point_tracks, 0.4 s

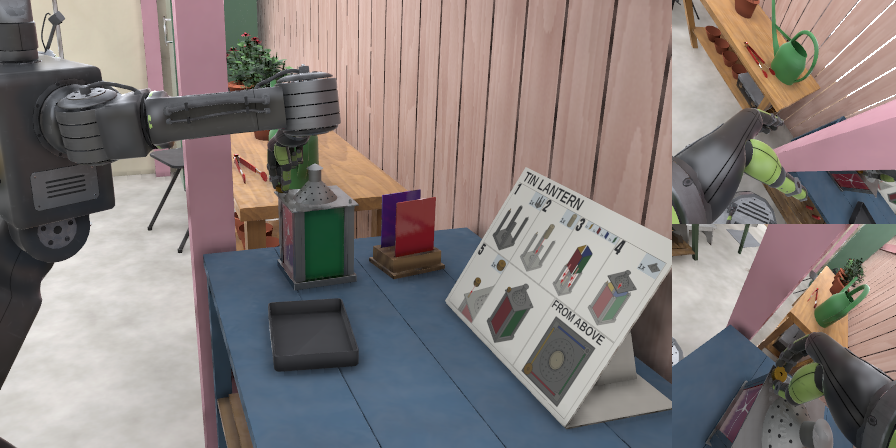R -113 -83 1507, 1 94 35, -40 -31 86, 18, tips 15 31 124, 23 64 125, 6 63 125, -10 42 56, -22 41 51. L -513 -286 1648, 79 57 -22, -25 -4 -97, 96, tips 15 12 123, 21 -106 124, 4 -106 125, -13 -107 122, -28 -104 102. Base. Camera 1427, 0 -94 -34
0: (279.1, 127.0, 1.466)
1: (284.2, 185.7, 1.491)
2: (278.3, 180.9, 1.523)
3: (0.015, 0.031, 0.124)
4: (0.023, 0.064, 0.125)
5: (0.006, 0.063, 0.125)
6: (-0.010, 0.042, 0.056)
7: (-0.022, 0.041, 0.051)
10: (74.2, 70.8, 1.674)
11: (96.8, 93.1, 1.591)
12: (124.6, 103.4, 1.704)
13: (0.015, 0.012, 0.123)
14: (0.021, -0.106, 0.124)
15: (0.004, -0.106, 0.125)
16: (-0.013, -0.107, 0.122)
17: (-0.028, -0.104, 0.102)
base: (0.000, 0.000, 0.000)

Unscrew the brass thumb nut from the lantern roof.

0: (279.1, 127.4, 1.467)
1: (286.0, 184.4, 1.503)
2: (276.1, 183.3, 1.511)
3: (0.016, 0.041, 0.121)
4: (0.023, 0.059, 0.124)
5: (0.006, 0.058, 0.123)
6: (-0.011, 0.042, 0.056)
7: (-0.021, 0.041, 0.051)
10: (74.1, 70.9, 1.675)
11: (96.7, 93.1, 1.592)
12: (124.5, 103.4, 1.704)
